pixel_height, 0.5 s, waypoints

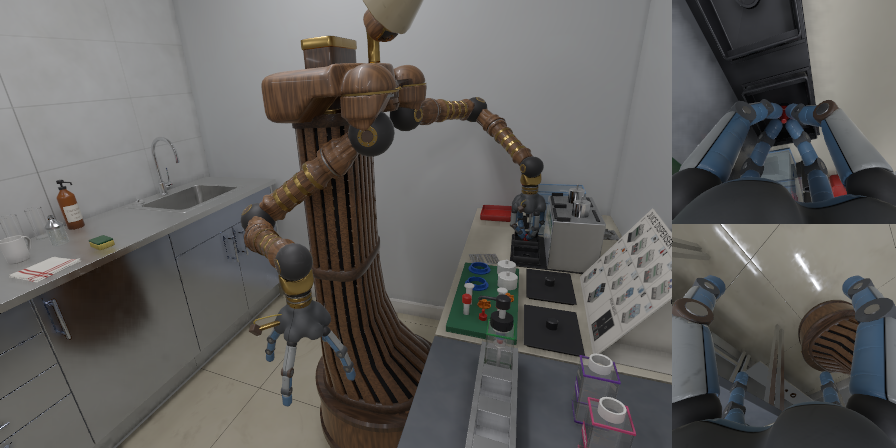R -125 638 723, 0 100 0, 37 0 93, 195, tips 0 -110 179, 109 0 179, 0 109 179, -109 0 179. L 734 653 1409, 2 100 -2, -100 2 -8, 15, tips 0 17 179, 17 0 179, 0 -17 179, -17 0 179. Base. Camera 695, -3 36 93, 100 9 0

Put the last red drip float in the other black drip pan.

R308363057t500500500i500500500m500500500r500500500 L524224083500503500501t500501500i501500500m500499500r499500500 B500500500
